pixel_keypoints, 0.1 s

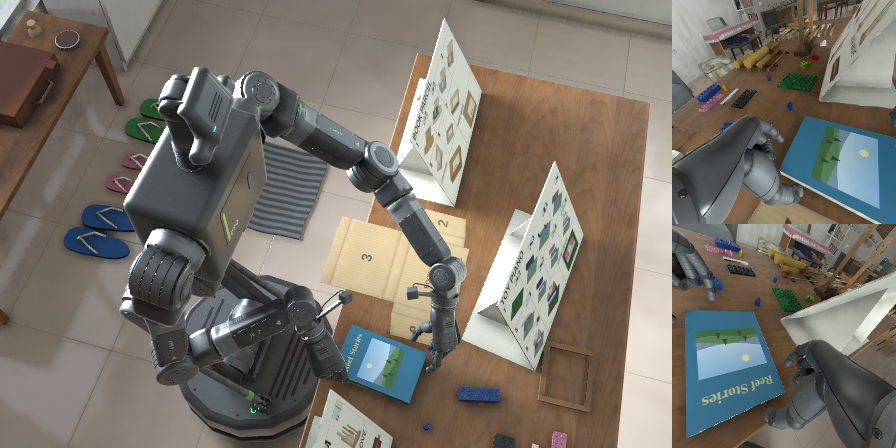R 5 340 1758, 16 42 89, 39 81 -45, 47, tips 15 4 123, 15 89 124, 6 44 74, -10 40 66, -22 39 60. L 209 314 1772, -39 58 71, -39 -81 44, 47, tips 15 -5 123, 15 -89 124, 6 -44 74, -10 -40 66, -22 -39 60. Base. Camera 1754, 0 -48 -88

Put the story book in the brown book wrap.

R493691502496690503508730501t500500500i499500500m500500499r500500499l500500500 L608657502578672503591713501t500501500i499500500m500501501r500500501l500500500 B500500500
